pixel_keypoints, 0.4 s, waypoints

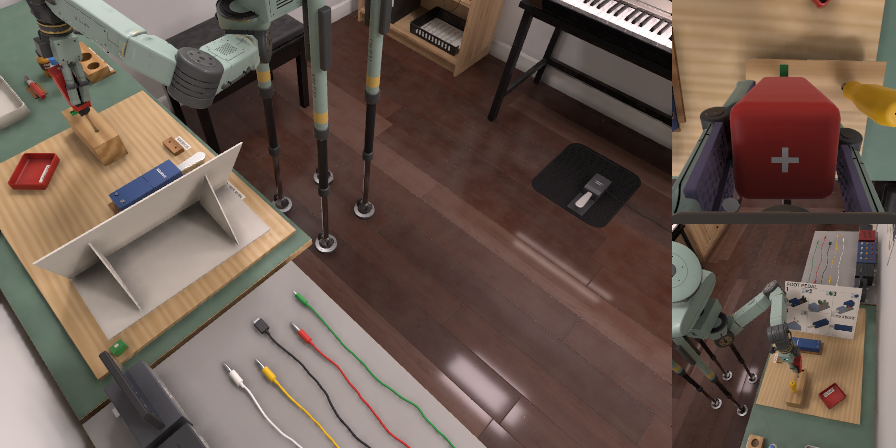R -629 -321 1116, -15 68 72, -70 -59 41, 42. Base. Camera 941, -1 -57 -82

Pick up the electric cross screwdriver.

R217206471237289475227274472 B500500500
